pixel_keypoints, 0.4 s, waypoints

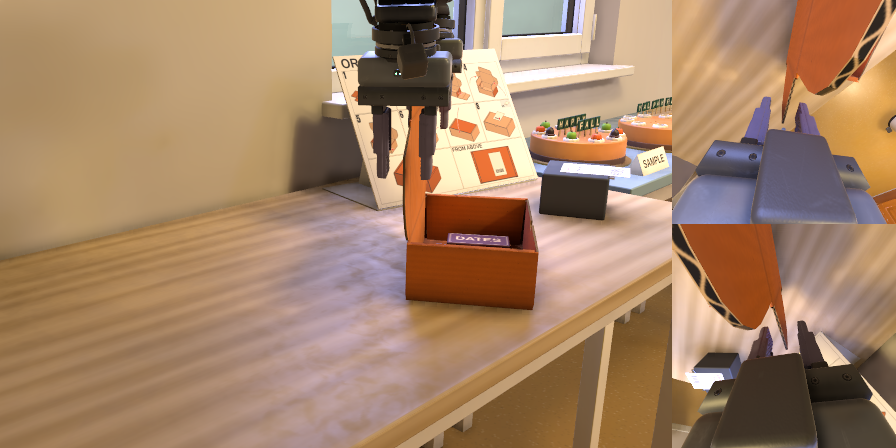R 145 -162 1069, -1 98 20, -98 -5 20, 38. L 77 -66 765, 3 92 40, 98 5 -20, 37. Base. Camera 1133, 0 -95 -30

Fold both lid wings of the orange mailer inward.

R593227500597344504584344496 L569250500577412505559411495 B500500500
